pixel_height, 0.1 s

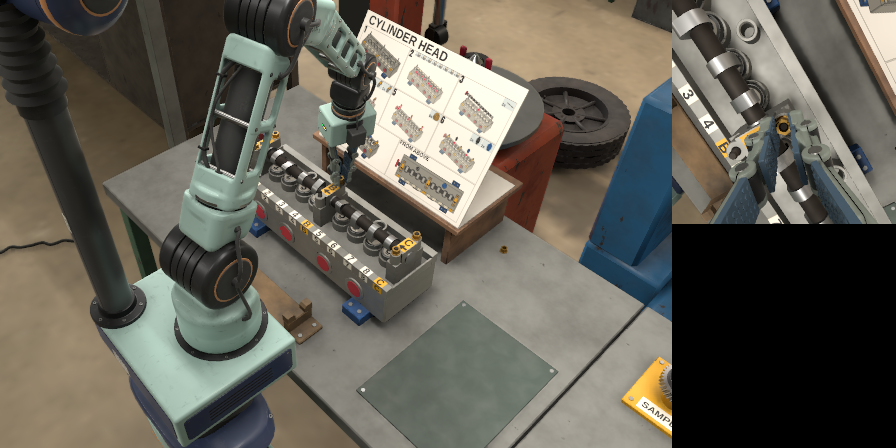R 12 902 1042, -6 99 13, 89 0 45, 13. Base. Camera 1120, 0 71 70, 100 0 0

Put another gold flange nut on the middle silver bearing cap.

R340173216500500500515 B500500500
